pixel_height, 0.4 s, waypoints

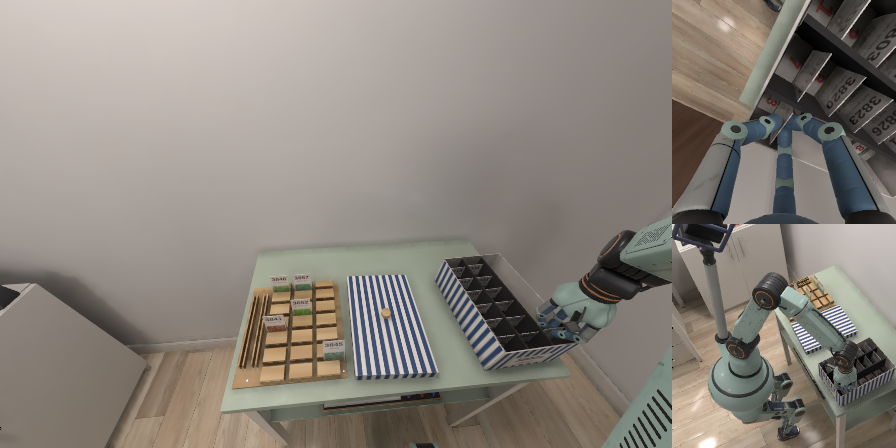R 526 540 258, 2 100 0, -13 1 99, 5, tips 0 -11 147, 8 6 147, -8 6 147. Base. Camera 622, 0 64 77, 100 0 0

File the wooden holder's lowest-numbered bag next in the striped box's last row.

R556314138500500500519t500491499i509504500m491505499 B500500500
